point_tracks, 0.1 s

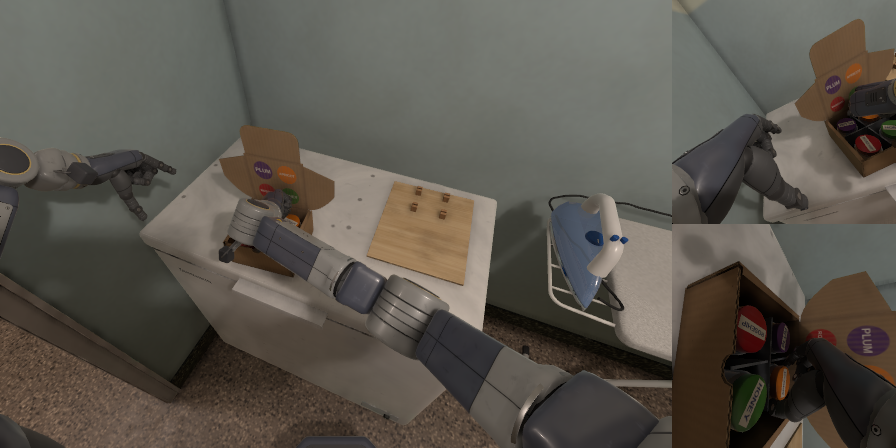R -118 -4 781, 49 30 82, -53 -65 55, 34, tips 16 13 125, 15 80 126, 6 44 73, -10 41 63, -21 40 57. L -373 -67 649, 25 52 82, -28 85 -45, 70, tips 15 12 123, 15 -105 124, 6 -42 78, -10 -40 66, -22 -39 59. Base. Head 0 49. Camera 659, 0 -65 -76
0: (254.5, 204.6, 0.682)
1: (292.8, 228.4, 0.766)
2: (283.2, 214.6, 0.795)
3: (0.016, 0.013, 0.125)
4: (0.015, 0.080, 0.126)
5: (0.006, 0.044, 0.073)
6: (-0.010, 0.041, 0.063)
7: (-0.021, 0.040, 0.057)
10: (106.8, 150.0, 0.551)
11: (144.0, 208.6, 0.629)
12: (167.1, 173.8, 0.670)
13: (0.015, 0.012, 0.123)
14: (0.015, -0.105, 0.124)
15: (0.006, -0.042, 0.078)
16: (-0.010, -0.040, 0.066)
17: (-0.022, -0.039, 0.059)
base: (0.000, 0.000, 0.000)
head: (0.001, 0.863)

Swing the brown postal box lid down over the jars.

0: (254.5, 204.5, 0.682)
1: (292.7, 228.3, 0.766)
2: (283.3, 214.6, 0.795)
4: (0.016, 0.079, 0.126)
5: (0.006, 0.043, 0.074)
6: (-0.010, 0.041, 0.065)
7: (-0.021, 0.040, 0.059)
10: (106.9, 150.0, 0.551)
11: (143.8, 208.9, 0.629)
12: (167.3, 173.6, 0.670)
13: (0.016, 0.012, 0.123)
14: (0.016, -0.106, 0.124)
15: (0.006, -0.043, 0.074)
16: (-0.010, -0.040, 0.065)
17: (-0.021, -0.039, 0.059)
head: (0.002, 0.861)
